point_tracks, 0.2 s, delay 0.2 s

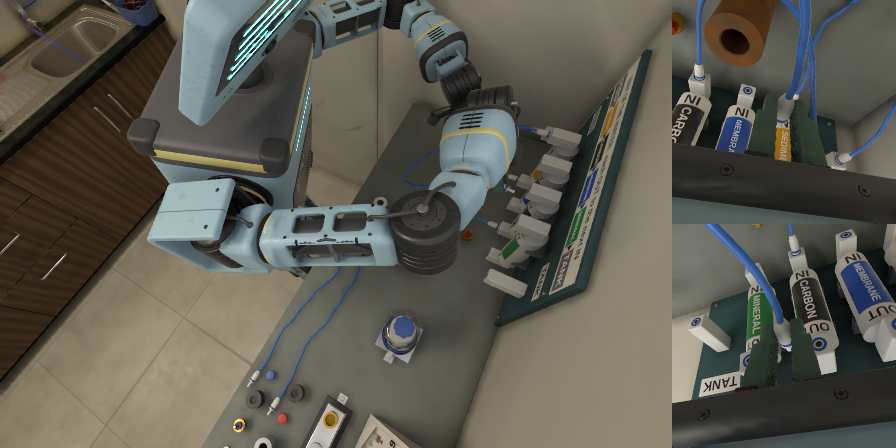R 378 -92 732, 44 60 67, 58 -76 30, 13. L 388 -213 885, 49 52 70, 39 -85 36, 13. Base. Camera 935, -12 -43 -89
0: (494.2, 142.5, 0.652)
1: (496.9, 188.0, 0.727)
2: (503.1, 177.5, 0.737)
10: (466.7, 113.2, 0.800)
11: (476.6, 141.5, 0.890)
12: (473.9, 150.7, 0.879)
base: (0.000, 0.000, 0.000)

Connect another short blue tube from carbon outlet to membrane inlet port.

0: (502.4, 138.0, 0.672)
1: (507.0, 179.2, 0.750)
2: (509.9, 172.9, 0.756)
10: (464.2, 118.9, 0.830)
11: (473.3, 149.4, 0.915)
12: (470.7, 154.6, 0.909)
